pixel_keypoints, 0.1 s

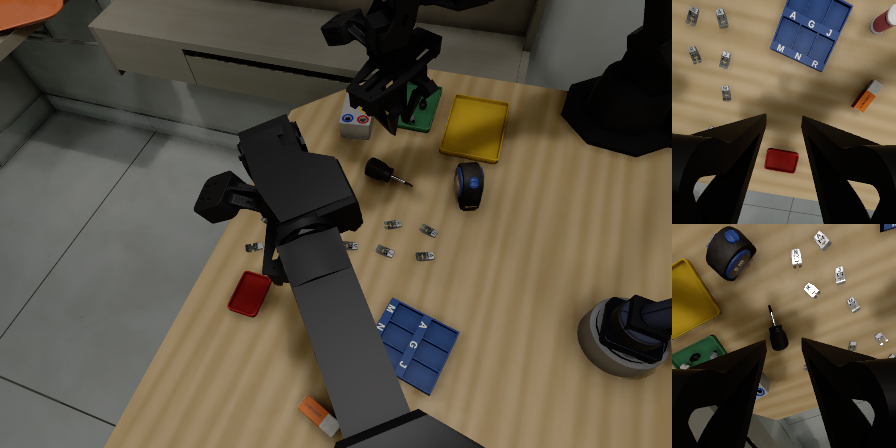R 90 -150 638, 11 53 84, -66 67 -33, 28. L -16 42 541, 19 54 82, -20 84 -50, 28. Camera 645, -7 -54 -84

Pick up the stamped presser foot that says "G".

R532247558550340538525361548 L460467528491571521493521522
